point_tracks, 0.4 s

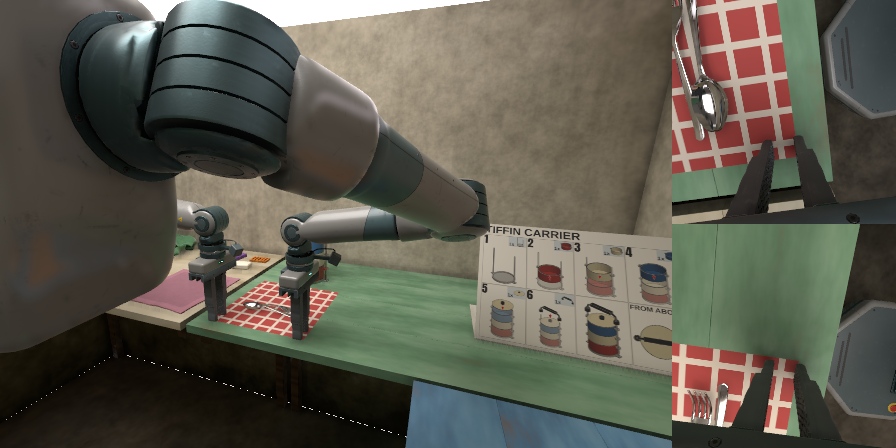R -88 264 758, -2 98 22, -32 20 -93, 25. L -325 244 835, -2 98 22, -31 20 -93, 25. Base. Camera 437, 2 -98 -22
0: (299.4, 284.3, 0.732)
1: (303.4, 324.7, 0.779)
2: (295.7, 334.2, 0.738)
10: (213.4, 270.9, 0.809)
11: (210.7, 316.2, 0.814)
12: (221.9, 308.4, 0.856)
base: (0.000, 0.000, 0.000)

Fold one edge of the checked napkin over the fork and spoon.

0: (299.6, 285.4, 0.734)
1: (302.7, 326.7, 0.776)
2: (296.8, 334.1, 0.743)
10: (213.7, 271.8, 0.810)
11: (212.3, 316.1, 0.819)
12: (221.0, 310.0, 0.852)
